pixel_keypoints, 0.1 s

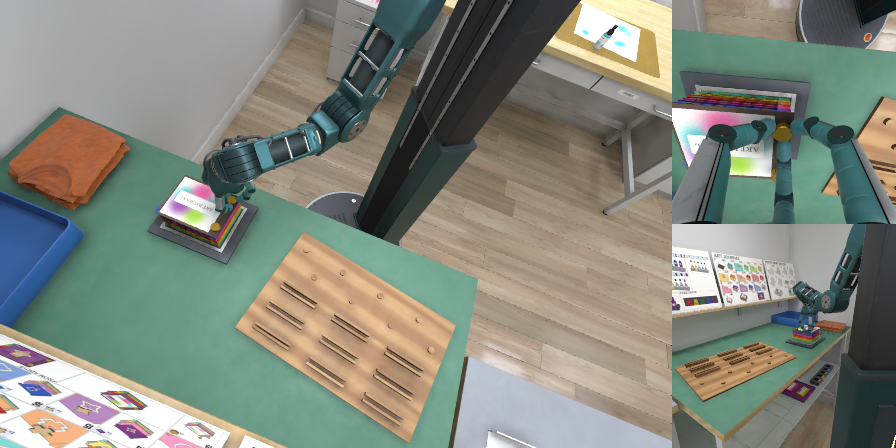R -257 -60 844, -15 43 89, 69 69 -22, 21, tips 0 -20 152, 16 9 152, -16 9 152. Base. Camera 863, 15 -43 -89

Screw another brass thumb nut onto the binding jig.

R389421501387457495405467506t500499501i501500500m501500500 B500500500
